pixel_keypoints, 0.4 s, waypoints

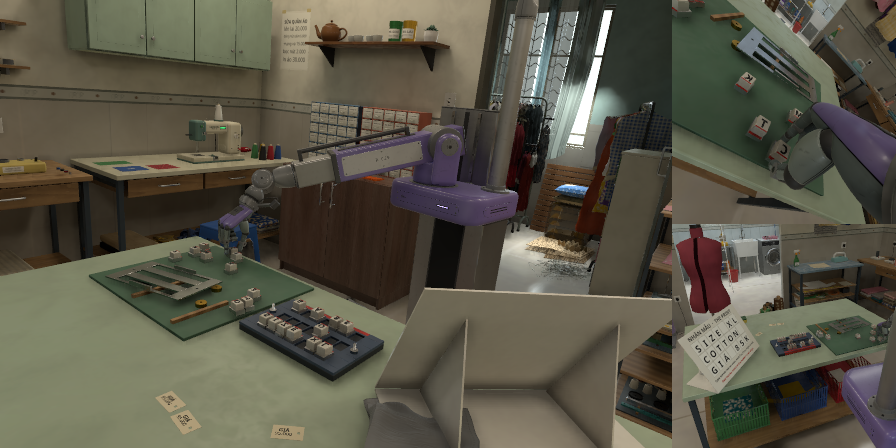R -315 77 1427, -9 96 27, -72 13 -68, 13, tips 15 25 122, 15 70 123, 6 36 87, -9 31 78, -19 32 70. Base. Camera 518, 8 -96 -27

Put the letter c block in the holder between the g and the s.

R398480500401535498393537502t500505500i500496500m500500499r500500500l500500500 B500500500
